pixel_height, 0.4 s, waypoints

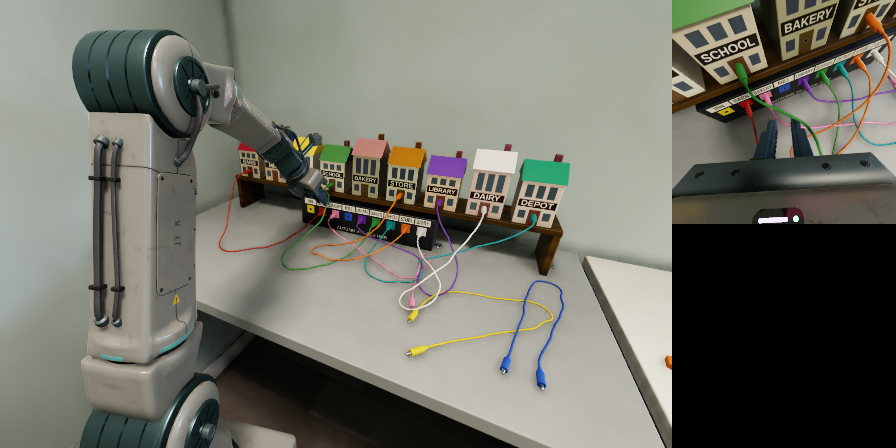R -35 292 769, 45 77 46, 71 1 -71, 18. Base. Camera 430, 0 43 90, 100 -1 0

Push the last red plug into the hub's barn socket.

R332196169499534500500 B500500500
